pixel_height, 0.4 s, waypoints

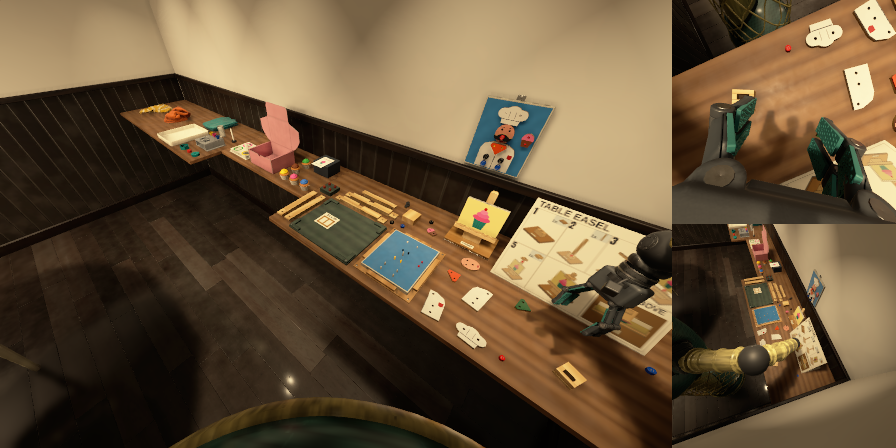R 623 603 334, -30 95 -9, -12 6 99, 78. Base. Camera 747, 0 65 76, 100 0 0

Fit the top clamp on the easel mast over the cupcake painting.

R585365072506471506500 B500500500
